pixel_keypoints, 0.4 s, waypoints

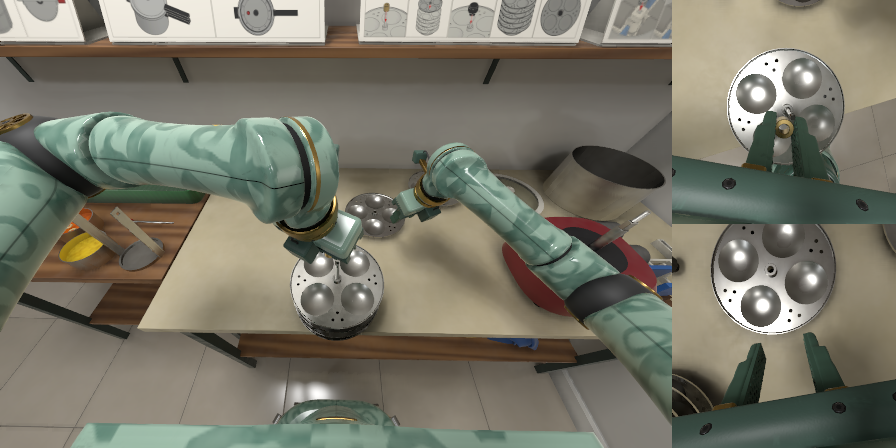R 171 -22 574, -15 33 93, 92 -31 25, 39. L -11 40 371, 15 41 90, 86 39 -32, 17. Base. Camera 541, 0 -64 -77

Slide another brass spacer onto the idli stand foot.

R590455498555491499575481499 L485503537506549532496541519 B500500500
